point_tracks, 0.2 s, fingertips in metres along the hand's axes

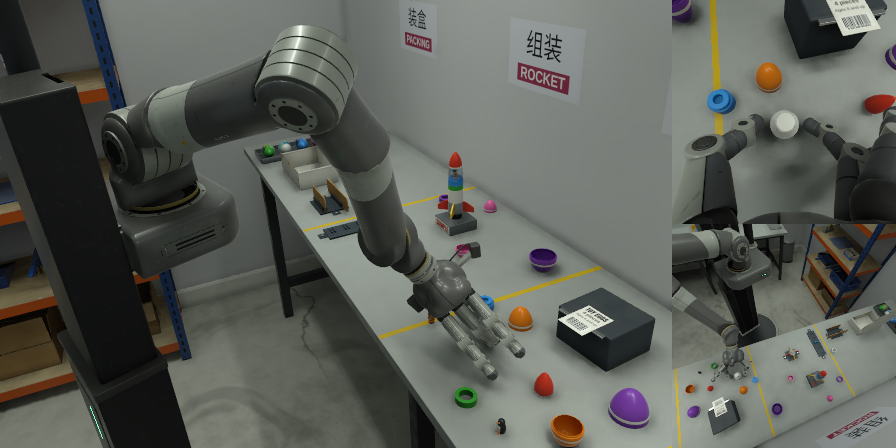R 282 193 1112, 70 61 38, 12 42 -90, 53, tips 0 -39 176, 30 124 157, 0 37 178, -30 124 157. Camera 742, -10 -88 -46
0: (443.0, 287.9, 1.067)
1: (475.6, 312.9, 1.145)
2: (489.1, 334.8, 1.079)
3 thumb: (0.000, -0.039, 0.176)
4 index: (0.030, 0.124, 0.157)
5 middle: (0.000, 0.037, 0.178)
6 ring: (-0.030, 0.124, 0.157)

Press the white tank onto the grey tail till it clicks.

0: (442.6, 291.5, 1.069)
1: (475.2, 316.2, 1.148)
2: (488.6, 338.2, 1.082)
